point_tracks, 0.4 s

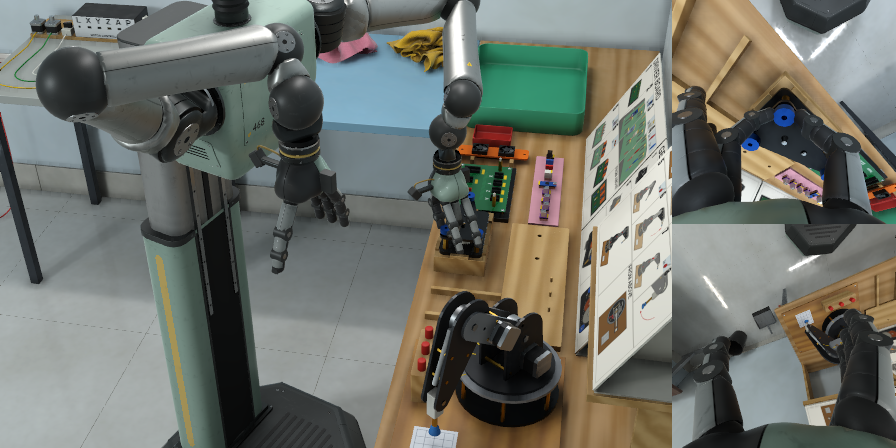R -46 20 1534, 4 82 57, 54 -50 68, 126, tips 0 -75 145, 23 74 147, 0 74 147, -23 74 147. L 239 6 2163, 5 84 55, -46 -47 76, 20, tips 0 20 144, 23 -89 139, 0 -17 146, -23 -89 140. Camera 1353, -4 -82 -57
0: (300.3, 169.8, 1.465)
1: (277.8, 261.3, 1.484)
2: (330.7, 212.9, 1.583)
3: (0.000, -0.075, 0.145)
4: (0.023, 0.074, 0.147)
5: (0.000, 0.074, 0.147)
6: (-0.023, 0.074, 0.147)
10: (445.9, 178.3, 2.097)
11: (440.2, 221.7, 2.178)
12: (450.1, 230.3, 2.148)
13: (0.000, 0.020, 0.144)
14: (0.023, -0.089, 0.139)
15: (0.000, -0.017, 0.146)
16: (-0.023, -0.089, 0.140)

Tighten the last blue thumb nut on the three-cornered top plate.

10: (447.3, 177.7, 2.098)
11: (447.1, 222.7, 2.172)
12: (443.8, 228.5, 2.153)
13: (0.000, 0.004, 0.138)
14: (0.023, -0.079, 0.145)
15: (0.000, 0.005, 0.136)
16: (-0.023, -0.084, 0.143)
